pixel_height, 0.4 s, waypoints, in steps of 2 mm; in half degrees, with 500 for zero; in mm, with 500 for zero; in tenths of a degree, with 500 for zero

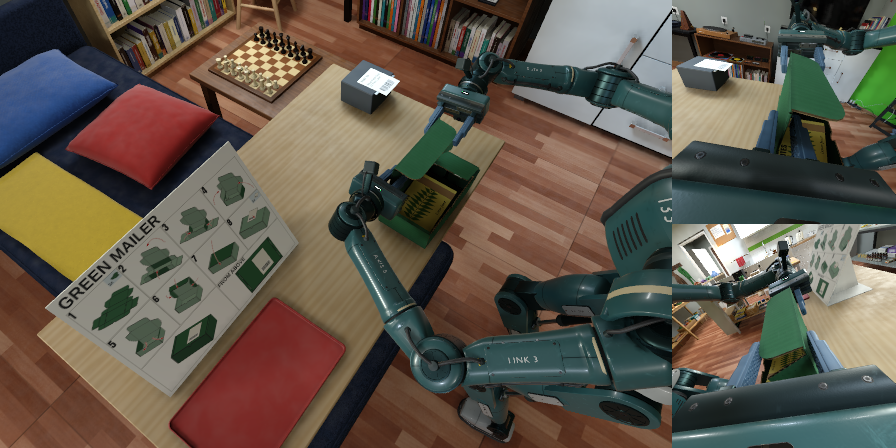R 246 705 686, -55 24 -80, -80 14 59, 62. L 144 736 595, 58 26 77, 79 6 -61, 18. Base. Camera 1704, 0 85 53, 100 0 0

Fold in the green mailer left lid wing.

R442137495499500494487 L403165487500500500482 B500500500
